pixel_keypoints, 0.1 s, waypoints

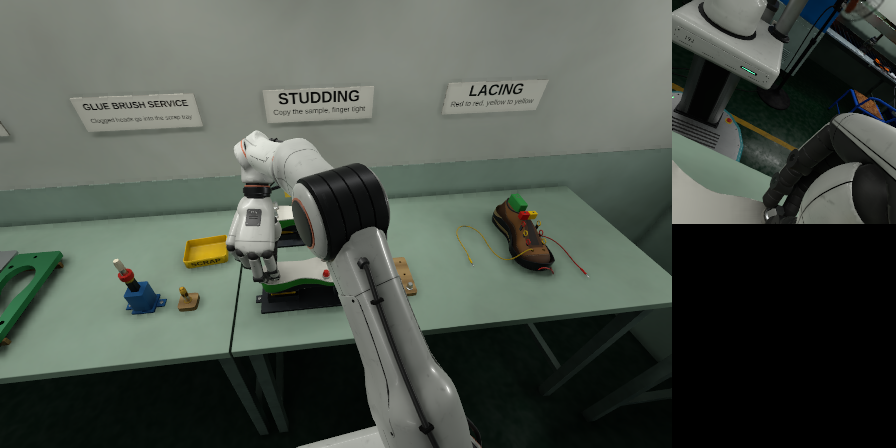R -164 118 788, 2 74 67, -5 67 -74, 5, tips 20 51 177, 34 77 179, 8 77 177, -14 60 80, -31 59 72. Base. Camera 761, 0 -75 -67

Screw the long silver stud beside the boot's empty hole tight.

R427517501436560504433575497t501495500i501508500m500506500r500499501l501500501 B500500500
